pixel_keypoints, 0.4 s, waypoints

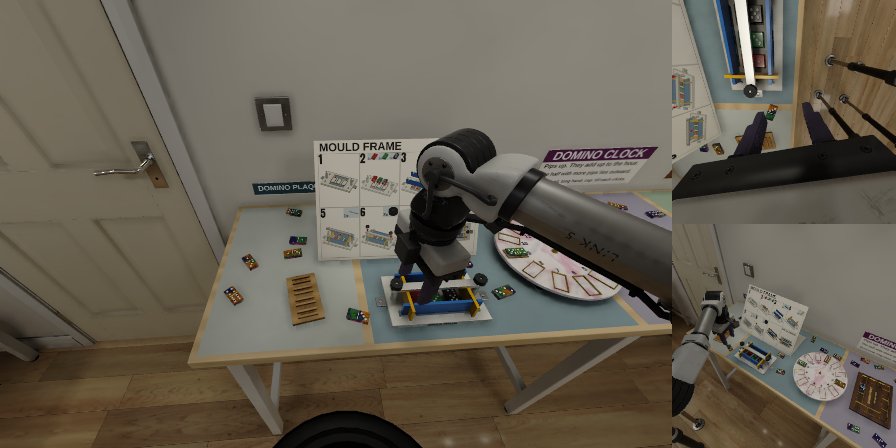R 133 99 448, 0 75 67, 31 63 -71, 50. Base. Head 6 41. Camera 1386, 0 -75 -66

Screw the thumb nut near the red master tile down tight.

done
